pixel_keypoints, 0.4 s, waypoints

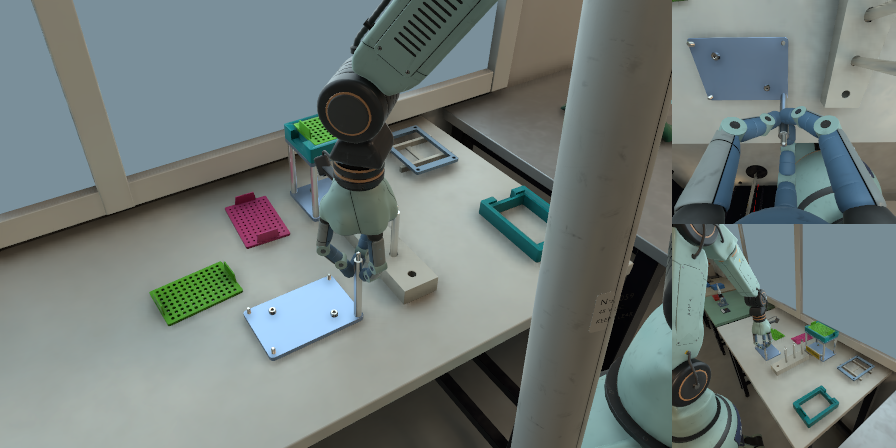R 29 59 771, 2 77 64, 100 -1 -2, 4, tips 0 -10 145, 9 -3 144, -6 10 145. Base. Camera 634, -2 -77 -64

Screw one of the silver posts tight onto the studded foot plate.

R523458496512565497534565496t500496500i503502500m497502500 B500500500
